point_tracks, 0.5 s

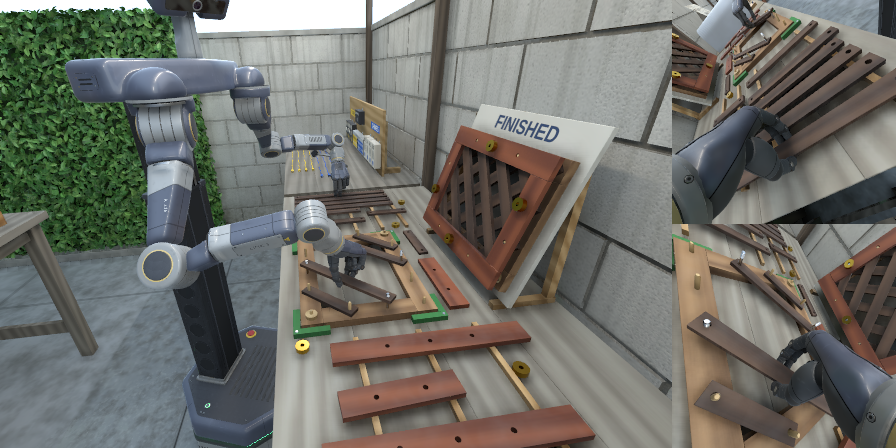R 23 137 826, 7 90 42, 60 -37 70, 25, tips 15 25 124, 23 65 125, 7 65 125, -10 43 56, -22 42 51. L 6 -138 1468, 4 90 43, -12 -42 90, 26, tips 15 -26 124, 24 -67 125, 6 -67 125, -10 -42 56, -22 -42 51. Base. Camera 536, -4 -90 -43
0: (340.9, 234.8, 0.776)
1: (338.6, 281.2, 0.810)
2: (349.0, 272.4, 0.842)
3: (0.015, 0.025, 0.124)
4: (0.023, 0.065, 0.125)
5: (0.007, 0.065, 0.125)
6: (-0.010, 0.043, 0.056)
7: (-0.022, 0.042, 0.051)
10: (335.1, 166.8, 1.416)
11: (335.6, 191.0, 1.488)
12: (336.9, 194.4, 1.447)
13: (0.015, -0.026, 0.124)
14: (0.024, -0.067, 0.125)
15: (0.006, -0.067, 0.125)
16: (-0.010, -0.042, 0.056)
17: (-0.022, -0.042, 0.051)
base: (0.000, 0.000, 0.000)

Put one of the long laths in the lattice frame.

0: (341.8, 243.8, 0.784)
1: (341.2, 286.9, 0.827)
2: (346.8, 282.0, 0.845)
3: (0.016, 0.038, 0.122)
4: (0.023, 0.057, 0.124)
5: (0.006, 0.057, 0.124)
6: (-0.011, 0.043, 0.055)
7: (-0.021, 0.041, 0.052)
10: (335.2, 167.1, 1.417)
11: (335.7, 191.7, 1.483)
12: (336.6, 194.1, 1.455)
13: (0.016, -0.038, 0.122)
14: (0.023, -0.061, 0.124)
15: (0.006, -0.061, 0.123)
17: (-0.021, -0.041, 0.052)
